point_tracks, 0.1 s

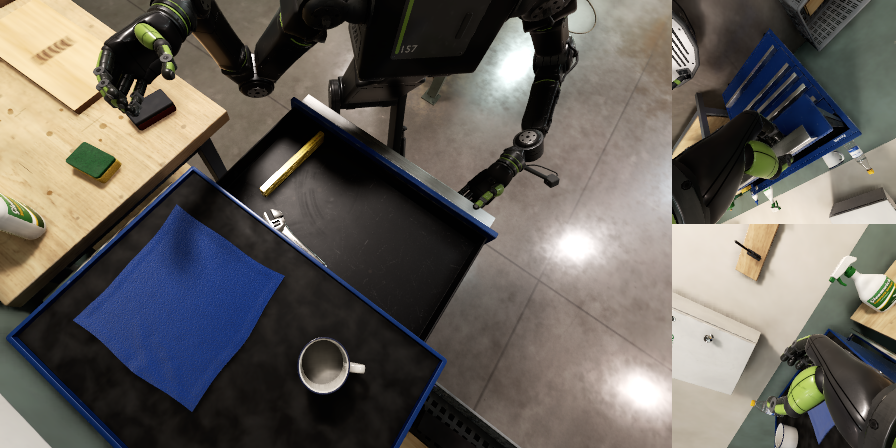R -267 -194 428, 43 81 -41, -90 44 -8, 60, tips 15 10 124, 21 84 126, 4 84 125, -12 85 122, -27 87 110. L 344 -40 771, -66 49 -57, 29 -53 -80, 3, tips 14 -40 123, 18 -60 125, 4 -55 124, -13 -64 123, -29 -67 109. Camera 748, 7 -34 -94
0: (127.2, 33.1, 0.478)
1: (167.6, 70.0, 0.431)
2: (113.0, 93.3, 0.425)
3: (0.015, 0.010, 0.124)
4: (0.021, 0.084, 0.126)
5: (0.004, 0.084, 0.125)
6: (-0.012, 0.085, 0.122)
7: (-0.027, 0.087, 0.110)
10: (492.6, 186.4, 0.839)
11: (477.3, 204.3, 0.762)
12: (471.3, 209.4, 0.780)
13: (0.014, -0.040, 0.123)
14: (0.018, -0.060, 0.125)
15: (0.004, -0.055, 0.124)
16: (-0.013, -0.064, 0.123)
17: (-0.029, -0.067, 0.109)

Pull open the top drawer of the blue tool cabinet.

0: (128.0, 32.3, 0.477)
1: (168.7, 69.2, 0.431)
2: (113.8, 92.6, 0.425)
3: (0.015, 0.009, 0.124)
5: (0.004, 0.085, 0.125)
10: (493.9, 186.1, 0.837)
11: (478.1, 204.7, 0.761)
12: (472.8, 209.2, 0.778)
13: (0.020, -0.075, 0.104)
14: (0.020, -0.038, 0.117)
15: (0.005, -0.049, 0.121)
16: (-0.012, -0.055, 0.120)
17: (-0.027, -0.064, 0.108)
